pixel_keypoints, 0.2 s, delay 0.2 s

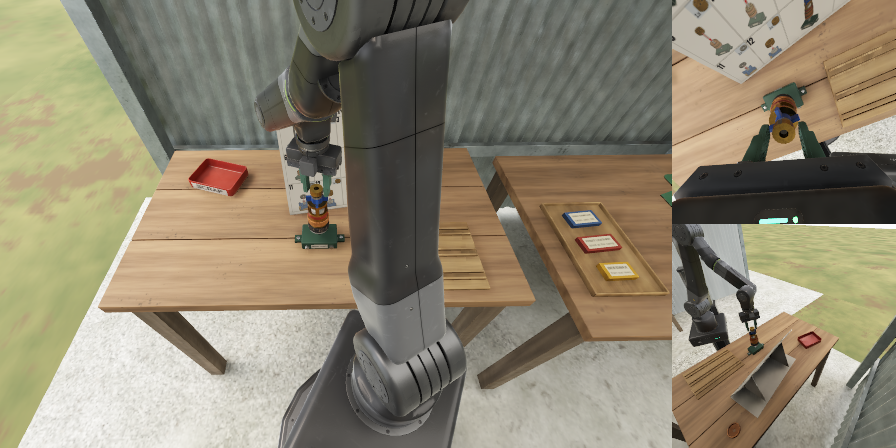R -46 -85 734, 0 63 78, 95 24 -20, 40. Base. Head 26 51. Camera 1544, 0 -63 -78

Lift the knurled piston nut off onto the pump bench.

R477384500476433516484458483 B500500500
